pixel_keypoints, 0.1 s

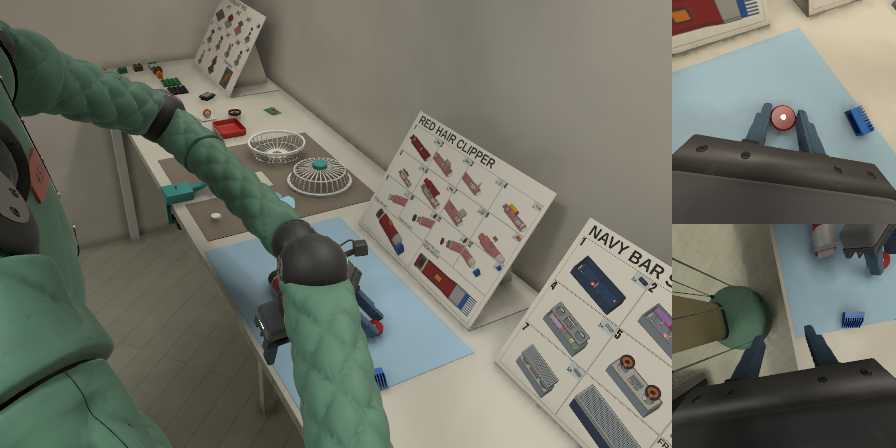R -68 185 905, -19 62 76, 88 -24 41, 56. L 70 184 1132, 67 70 25, -24 52 -82, 34. Camera 785, 3 -84 -54

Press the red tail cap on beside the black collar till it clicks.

R465621500 L493559483533637489538614484
